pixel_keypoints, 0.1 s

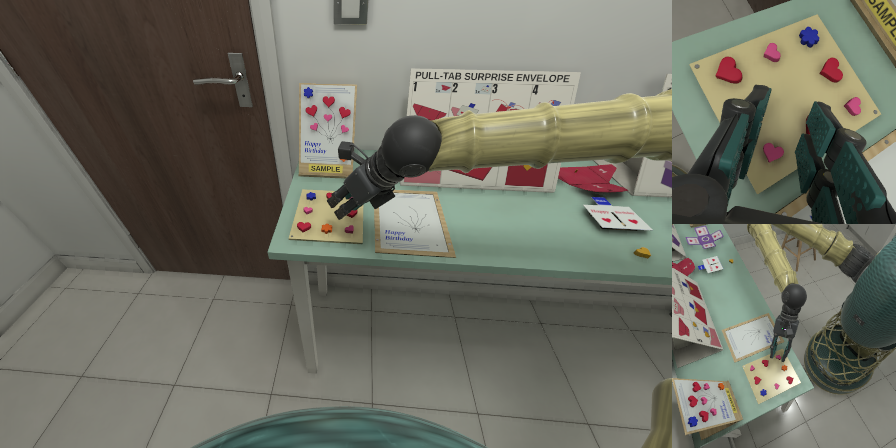R 21 -47 620, -39 29 88, 75 -45 48, 34. Camera 475, 0 -73 -68

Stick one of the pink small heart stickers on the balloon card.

R535437514501477519520463513
